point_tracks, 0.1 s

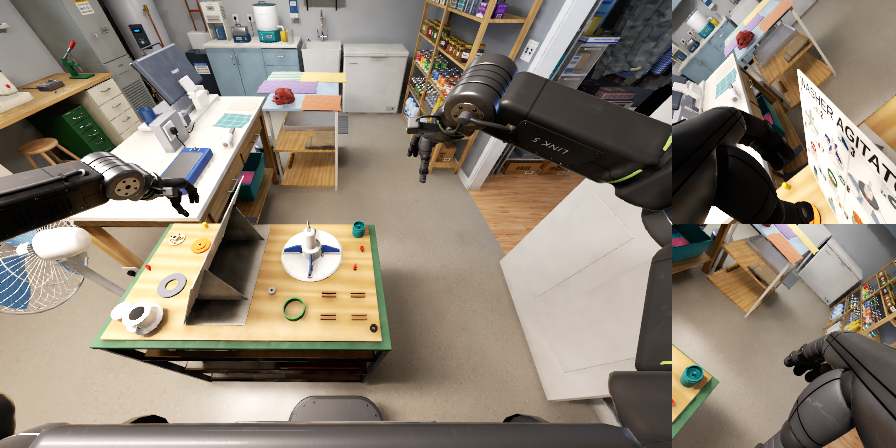R 182 -133 501, 0 66 75, 0 -75 66, 81, tips 13 -10 103, 18 89 104, 3 89 105, -11 90 102, -24 88 86. L -397 -48 609, 1 64 76, 1 76 -64, 37, tips 12 -14 104, 20 -64 105, 5 -64 105, -9 -34 55, -18 -33 50. Base. Head 0 49. Camera 756, 0 -66 -75
0: (434.2, 107.4, 0.411)
1: (422.1, 177.4, 0.468)
2: (411.2, 151.4, 0.535)
3: (0.013, -0.010, 0.103)
4: (0.018, 0.089, 0.104)
5: (0.003, 0.089, 0.105)
6: (-0.011, 0.090, 0.102)
7: (-0.024, 0.088, 0.086)
10: (162.7, 168.7, 0.517)
11: (184.4, 213.1, 0.590)
12: (193.1, 198.1, 0.627)
13: (0.012, -0.014, 0.104)
14: (0.020, -0.064, 0.105)
15: (0.005, -0.064, 0.105)
16: (-0.009, -0.034, 0.055)
17: (-0.018, -0.033, 0.050)
base: (0.000, 0.000, 0.000)
head: (-0.002, 0.848)

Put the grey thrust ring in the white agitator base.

10: (133.7, 175.8, 0.514)
11: (158.4, 219.7, 0.586)
12: (169.0, 204.5, 0.623)
13: (0.012, -0.015, 0.104)
head: (0.000, 0.848)
